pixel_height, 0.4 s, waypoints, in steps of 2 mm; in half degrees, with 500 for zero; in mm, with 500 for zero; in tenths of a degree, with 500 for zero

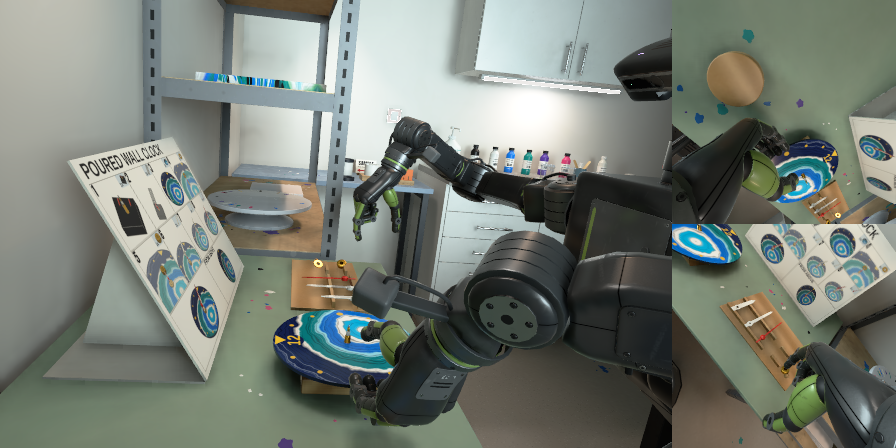R 110 242 955, 17 98 10, -91 19 -37, 51, tips 15 1 124, 15 90 125, 6 44 74, -10 40 67, -21 39 60. L 56 254 443, -33 25 91, 8 -95 29, 35, tips 15 -23 124, 21 -72 125, 4 -74 126, -12 -76 122, -27 -80 110. Base. Camera 1181, 2 24 97, 100 -9 0

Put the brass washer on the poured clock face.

R360233464513493512474t501518482i501481483m500500500l500500500 L365357463500500500499t500500500i500500500m500500500r500500500l500500500 B500500500
